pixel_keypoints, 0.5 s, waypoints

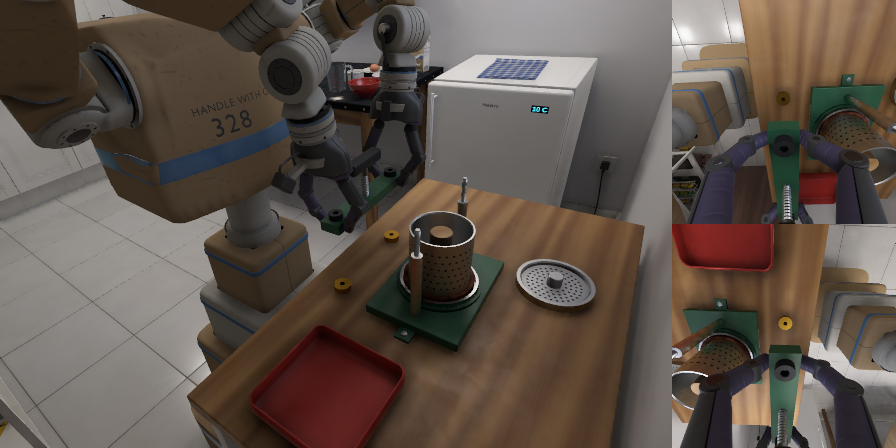R 1 -5 587, 19 74 65, -80 -26 54, 27, tips 0 -21 145, 0 22 146. L 98 -86 695, -1 90 43, 80 26 -54, 27, tips 0 22 145, 0 -22 146. Base. Camera 459, -9 -83 -54

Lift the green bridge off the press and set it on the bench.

R489492607512577603496567586t500526488i500464482 L558410585561502586546496572t500474489i500538481 B500500500
